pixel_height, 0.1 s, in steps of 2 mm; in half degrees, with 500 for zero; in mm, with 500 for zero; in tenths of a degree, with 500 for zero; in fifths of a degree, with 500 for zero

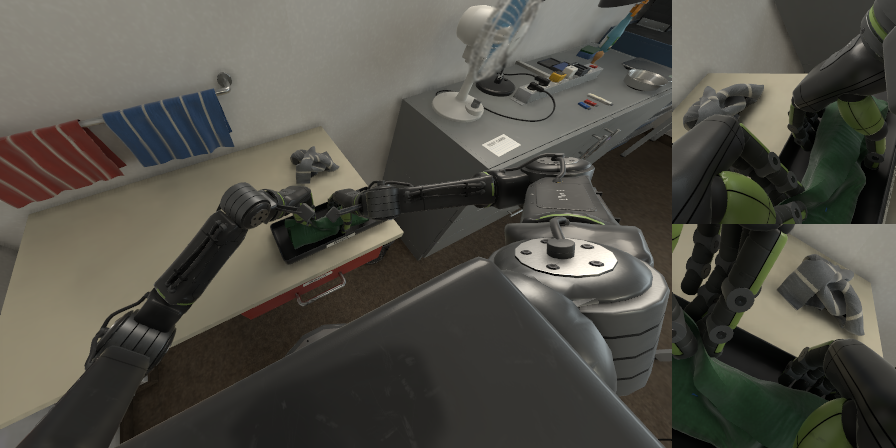R 6 548 368, -18 98 -3, -40 -5 91, 64, tips 15 8 124, 21 87 125, 4 87 125, -13 87 122, -27 89 109. L -70 494 335, 23 97 0, -29 7 -96, 0, tips 16 -33 125, 22 -47 125, 4 -47 126, -13 -47 121, -28 -49 109. Base. Head -26 57. Camera 1349, 0 84 54, 100 0 0

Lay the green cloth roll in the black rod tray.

R337218400500500500499t500500501i500500500m500500500r500500500l500500500 L309218426500500500500t501483495i498509496m501506497r500500500l500500500 B500500500
